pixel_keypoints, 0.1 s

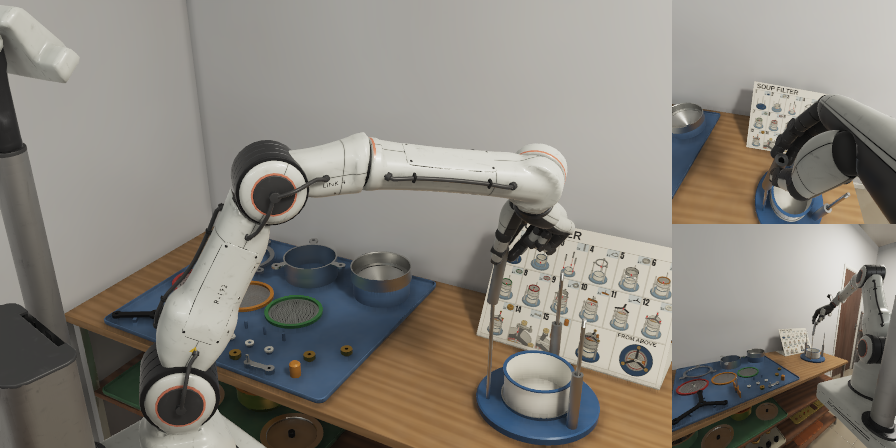R 317 52 1421, -27 70 66, 70 -33 64, 12, tips 21 48 177, 34 81 178, 8 82 177, -14 61 80, -31 59 73. Base. Camera 1036, -4 -90 -42

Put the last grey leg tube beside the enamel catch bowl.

R693474502662545505667539500t502515496i498489496m500496498r499500499l501500501 B500500500
